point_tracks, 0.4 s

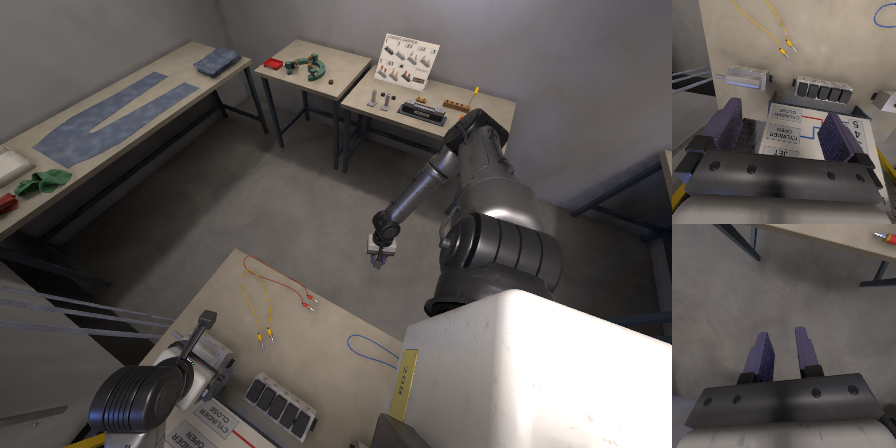R 157 129 839, -2 73 69, -100 -8 5, 29. L -279 296 474, -4 33 94, 85 51 -14, 94. Base. Camera 1024, 0 -49 -87
0: (382.2, 235.4, 0.757)
1: (383.5, 258.0, 0.838)
2: (370.4, 256.9, 0.841)
10: (165.0, 382.3, 0.360)
11: (224.4, 379.1, 0.466)
12: (182.8, 347.1, 0.481)
base: (0.000, 0.000, 0.000)

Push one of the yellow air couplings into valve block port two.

0: (382.0, 235.4, 0.757)
1: (383.3, 258.0, 0.838)
2: (370.2, 256.9, 0.841)
10: (164.6, 382.2, 0.360)
11: (224.1, 379.0, 0.466)
12: (182.5, 347.1, 0.481)
base: (0.016, -0.001, 0.188)
